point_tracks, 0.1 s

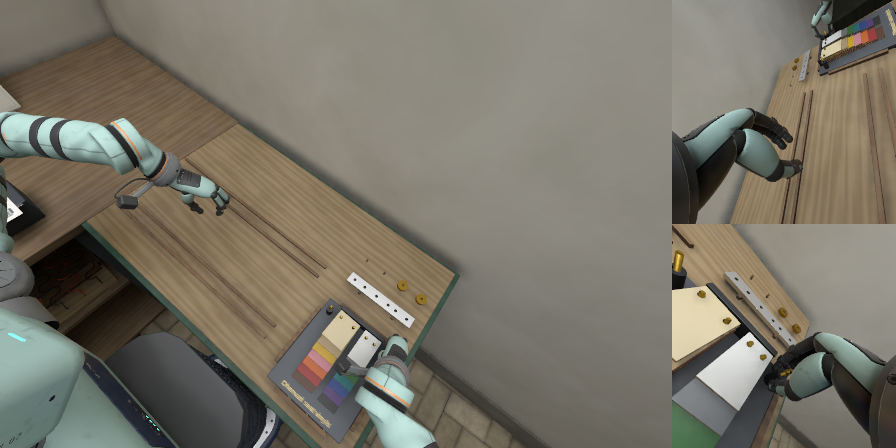R 111 287 669, -7 51 86, 61 -66 44, 8, tips 12 27 104, 20 48 105, 5 46 105. L -276 -31 660, -11 51 85, -99 5 -16, 25, tips 13 -21 104, 20 -58 105, 5 -58 105. Base. Camera 1599, 11 -51 -85
0: (399.5, 344.3, 0.566)
1: (382.1, 358.6, 0.663)
2: (388.9, 347.9, 0.675)
3: (0.012, 0.027, 0.104)
4: (0.020, 0.048, 0.105)
5: (0.005, 0.046, 0.105)
10: (192.3, 172.8, 0.558)
11: (197.2, 209.2, 0.656)
12: (218.9, 208.4, 0.663)
13: (0.013, -0.021, 0.104)
14: (0.020, -0.058, 0.105)
15: (0.005, -0.058, 0.105)
base: (0.000, 0.000, 0.000)

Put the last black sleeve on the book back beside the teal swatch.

0: (399.6, 344.2, 0.566)
1: (382.1, 358.8, 0.663)
2: (389.2, 347.6, 0.675)
3: (0.012, 0.026, 0.105)
4: (0.020, 0.049, 0.105)
5: (0.005, 0.048, 0.105)
10: (192.3, 172.7, 0.558)
11: (197.1, 209.2, 0.656)
12: (218.9, 208.4, 0.663)
